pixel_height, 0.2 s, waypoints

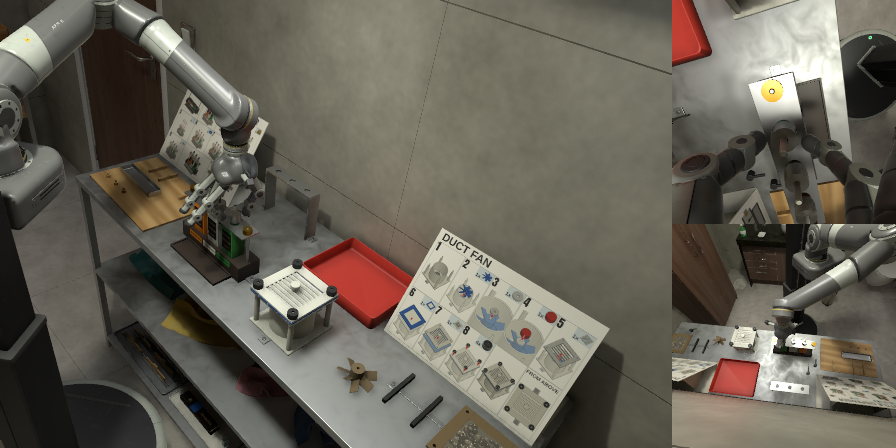R -166 799 1148, 0 100 0, -89 0 -46, 41, tips 0 -33 176, 30 124 158, 0 31 178, -30 122 159. Base. Camera 978, 7 57 82, 99 -13 0

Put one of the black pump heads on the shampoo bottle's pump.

R233210180499501500501t500500500i500501499m500500500r500503498 B500500500
